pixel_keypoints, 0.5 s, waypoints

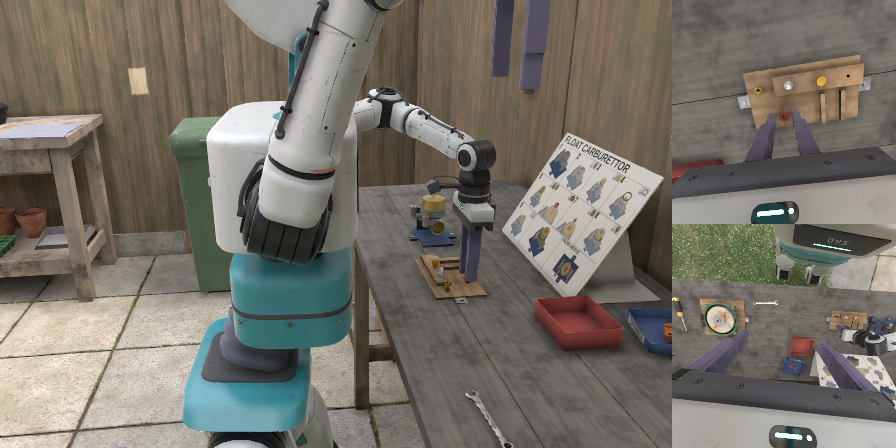R 243 -206 808, 2 94 35, -1 -35 94, 128. L 287 104 1288, 1 94 35, -10 -35 93, 30. Base. Camera 1437, -2 -94 -35

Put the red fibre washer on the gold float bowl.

R683139500 L634497502627567499633580504 B500500500
